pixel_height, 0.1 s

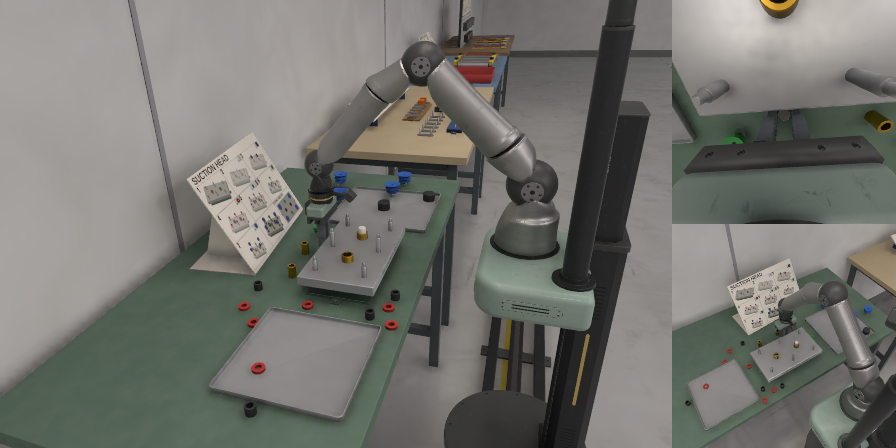R -66 663 1271, 0 100 0, -33 0 -94, 18. Base. Camera 700, -2 44 90, 100 5 0

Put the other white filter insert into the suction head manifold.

R323229066500500500482 B500500500
